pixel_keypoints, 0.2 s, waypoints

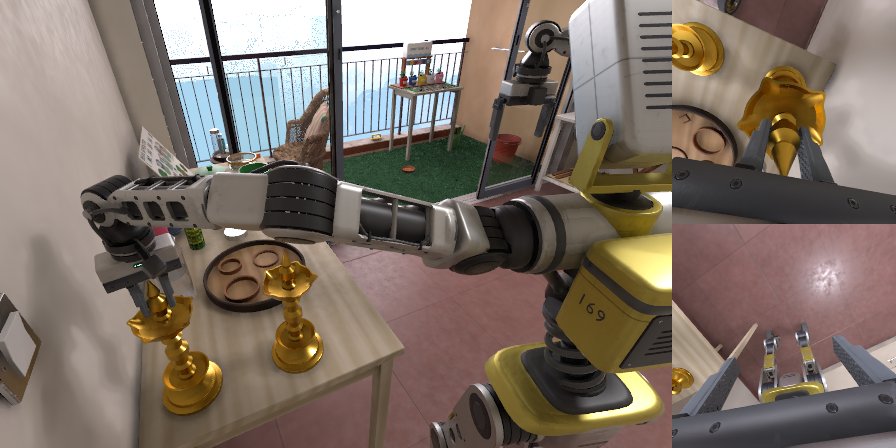R 446 -224 831, 2 84 54, 99 -9 9, 110. L -316 142 597, 2 84 54, -83 31 -46, 31. Base. Camera 689, -2 -84 -54

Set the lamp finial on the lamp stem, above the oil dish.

R692286500 L301540504317624516330617492 B500500500
